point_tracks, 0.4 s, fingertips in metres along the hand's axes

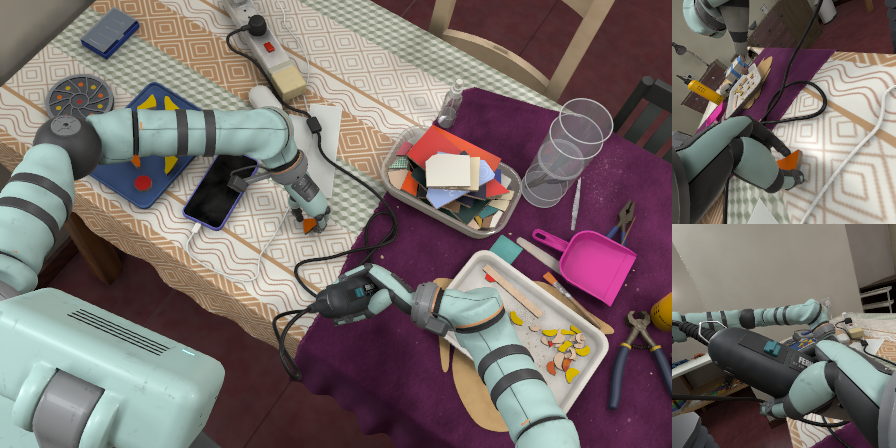R -2 111 1053, -90 41 12, -36 -88 30, 13, tips 12 14 106, 21 47 104, 5 33 91. L -48 -2 1272, -7 44 89, -83 -53 19, 12, tips 12 -22 105, 13 -57 106, 5 -37 58. Base. Camera 1155, 7 -44 -90
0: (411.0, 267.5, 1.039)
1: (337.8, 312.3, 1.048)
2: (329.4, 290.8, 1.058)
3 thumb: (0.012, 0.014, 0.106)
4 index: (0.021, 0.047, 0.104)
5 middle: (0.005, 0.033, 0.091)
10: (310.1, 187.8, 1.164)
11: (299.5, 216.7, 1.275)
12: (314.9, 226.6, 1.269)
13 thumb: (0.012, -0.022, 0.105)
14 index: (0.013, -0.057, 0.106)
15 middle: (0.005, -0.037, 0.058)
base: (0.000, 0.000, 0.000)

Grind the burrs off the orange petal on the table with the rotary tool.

0: (411.1, 267.2, 1.037)
1: (336.3, 307.8, 1.050)
2: (331.1, 294.8, 1.056)
3 thumb: (0.015, 0.029, 0.105)
4 index: (0.017, 0.033, 0.099)
5 middle: (0.005, 0.029, 0.087)
10: (310.0, 187.8, 1.164)
11: (297.7, 215.5, 1.275)
12: (316.6, 227.7, 1.268)
13 thumb: (0.012, -0.017, 0.105)
14 index: (0.013, -0.062, 0.106)
15 middle: (0.005, -0.036, 0.061)
